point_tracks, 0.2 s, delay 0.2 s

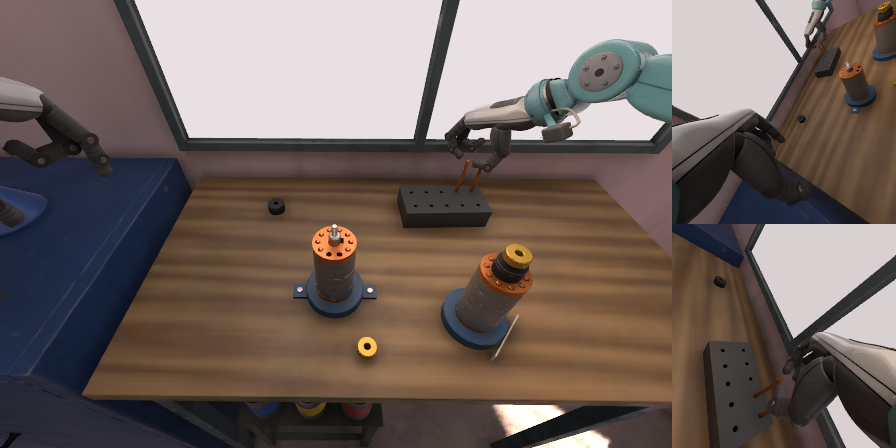R 241 -112 541, -6 64 76, -65 -60 46, 9, tips 17 30 106, 18 64 108, 6 44 74. L -283 -38 299, 0 69 72, -52 62 -59, 48, tips 15 -3 124, 15 -90 125, 6 -44 74. Base. Head 1 46. Camera 1267, 0 -69 -72
0: (496.1, 99.7, 0.450)
1: (472.0, 166.3, 0.535)
2: (458.6, 158.4, 0.548)
3: (0.017, 0.030, 0.106)
4: (0.018, 0.064, 0.108)
5: (0.006, 0.044, 0.074)
10: (-55.2, 56.7, 0.212)
11: (19.3, 205.7, 0.279)
12: (91.7, 169.0, 0.319)
13: (0.015, -0.003, 0.124)
14: (0.015, -0.090, 0.125)
15: (0.006, -0.044, 0.074)
base: (0.000, 0.000, 0.000)
head: (0.017, 0.804)

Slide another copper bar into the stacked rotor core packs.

0: (493.8, 106.0, 0.457)
1: (470.4, 170.7, 0.542)
2: (457.2, 162.7, 0.555)
5: (0.006, 0.043, 0.074)
10: (-55.1, 57.2, 0.213)
11: (19.1, 206.0, 0.279)
12: (91.8, 169.2, 0.320)
15: (0.006, -0.044, 0.073)
